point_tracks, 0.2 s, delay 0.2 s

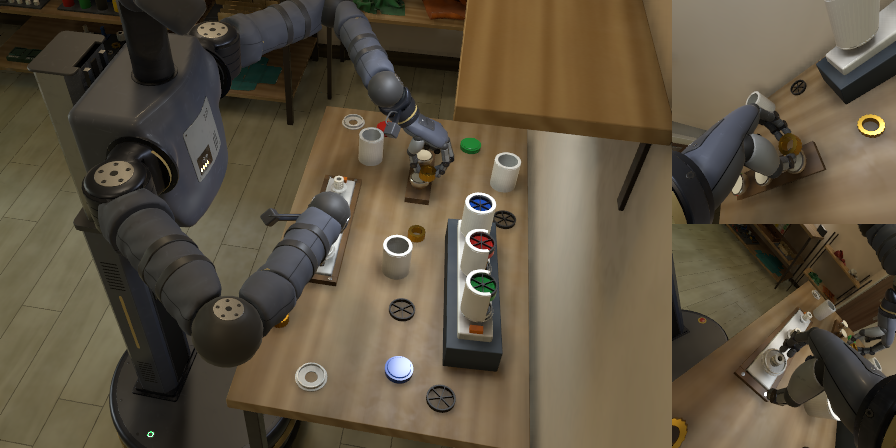R -31 42 1349, 0 69 72, -3 -72 69, 62, tips 14 8 125, 24 85 125, 6 85 125, -10 40 63, -22 40 57. L 204 -122 1509, 0 70 72, -100 -7 7, 29, tips 14 -26 124, 24 -70 125, 6 -68 125, -10 -43 56, -22 -42 51. Base. Camera 1075, 0 -70 -71
0: (318.6, 200.7, 1.262)
1: (319.9, 259.6, 1.321)
2: (319.2, 228.9, 1.377)
3: (0.014, 0.008, 0.125)
4: (0.024, 0.085, 0.125)
5: (0.006, 0.085, 0.125)
6: (-0.010, 0.040, 0.063)
7: (-0.022, 0.040, 0.057)
10: (432.1, 124.9, 1.423)
11: (415.6, 167.3, 1.511)
12: (437.5, 168.7, 1.507)
13: (0.014, -0.026, 0.124)
14: (0.024, -0.070, 0.125)
15: (0.006, -0.068, 0.125)
16: (-0.010, -0.043, 0.056)
17: (-0.022, -0.042, 0.051)
base: (0.000, 0.000, 0.000)

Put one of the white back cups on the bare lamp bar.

0: (315.8, 233.4, 1.209)
1: (320.1, 293.1, 1.267)
2: (313.0, 259.9, 1.324)
3: (0.015, 0.007, 0.125)
4: (0.024, 0.086, 0.125)
6: (-0.010, 0.041, 0.066)
7: (-0.021, 0.040, 0.059)
10: (398.1, 139.5, 1.367)
11: (386.6, 182.1, 1.456)
12: (402.0, 184.7, 1.450)
13: (0.016, -0.037, 0.121)
14: (0.023, -0.062, 0.123)
15: (0.006, -0.064, 0.123)
17: (-0.021, -0.042, 0.051)
